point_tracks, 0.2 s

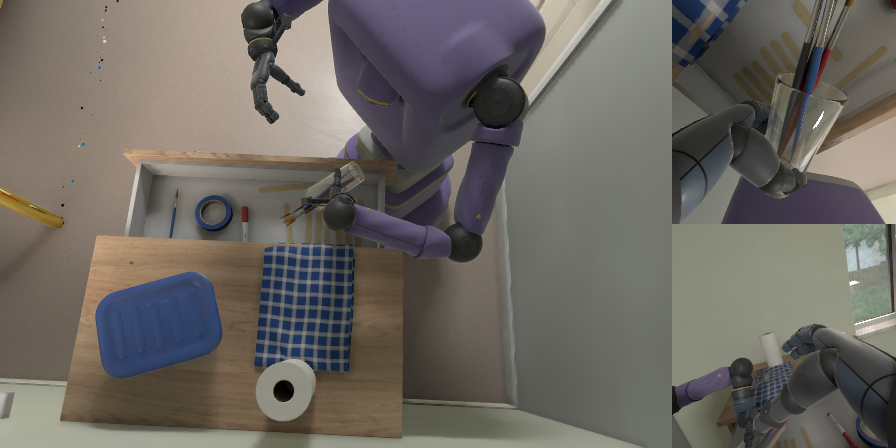R -109 -266 996, 63 73 27, -56 67 -49, 83, tips 17 -11 104, 26 92 107, 7 92 107. L 11 -106 1180, 3 -81 58, -16 -58 -80, 54, tips 17 -7 106, 26 -76 107, 7 -76 107. Camera 1143, 0 -28 -96
0: (248.1, 57.2, 0.964)
1: (299.2, 90.0, 1.022)
2: (270.6, 115.1, 0.971)
3: (0.017, -0.011, 0.104)
4: (0.026, 0.092, 0.107)
5: (0.007, 0.092, 0.107)
10: (338.0, 219.5, 1.110)
11: (336.9, 172.8, 1.150)
12: (341.2, 191.3, 1.209)
13: (0.017, -0.007, 0.106)
14: (0.026, -0.076, 0.107)
15: (0.007, -0.076, 0.107)

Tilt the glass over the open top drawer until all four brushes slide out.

0: (248.1, 57.2, 0.964)
1: (299.2, 90.1, 1.022)
2: (270.6, 115.1, 0.971)
10: (336.7, 222.1, 1.124)
11: (336.4, 176.8, 1.165)
12: (341.0, 190.6, 1.213)
13: (0.018, -0.034, 0.101)
14: (0.026, -0.055, 0.103)
15: (0.007, -0.064, 0.106)
